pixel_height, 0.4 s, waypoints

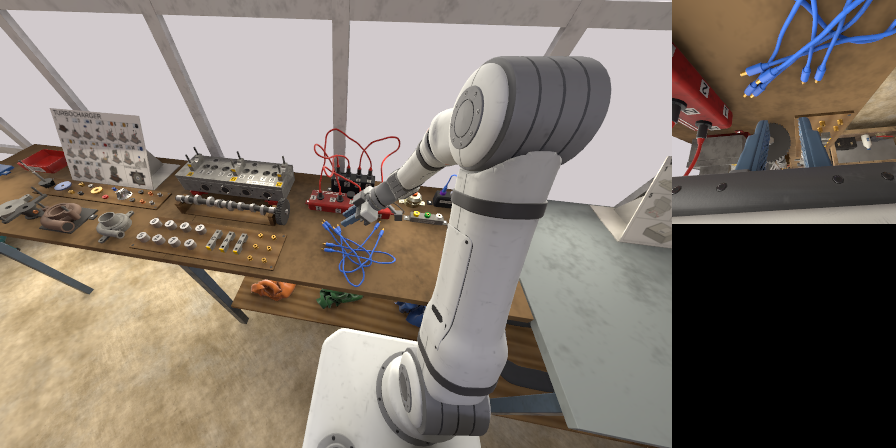R 34 553 488, -64 76 11, -18 0 -98, 30. Base. Head 10 50. Camera 672, 0 77 64, 100 0 0

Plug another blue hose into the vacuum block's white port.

R344224084502559503500 B500500500 E500500
